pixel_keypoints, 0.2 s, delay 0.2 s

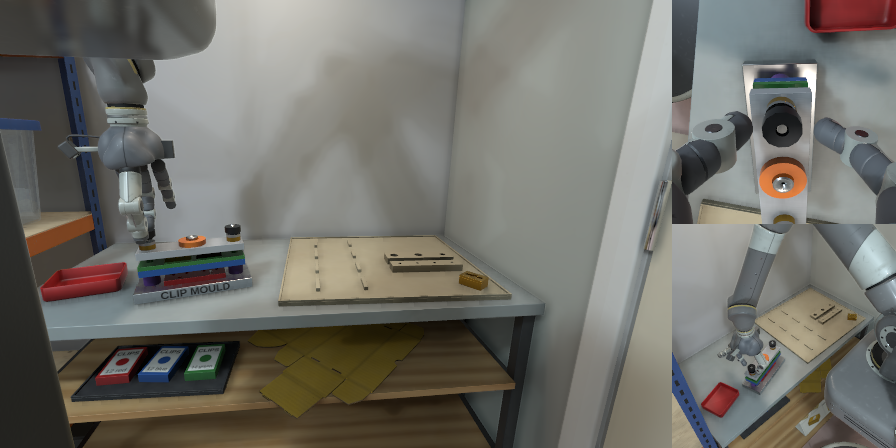R -354 2 611, -1 96 27, -32 -26 91, 46, tips 0 -36 176, 30 125 157, 0 33 178, -30 124 157. Camera 292, 1 -97 -25

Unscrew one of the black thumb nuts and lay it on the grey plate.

R299404502307507517311497488t500508499i500500500m500491499r500500501
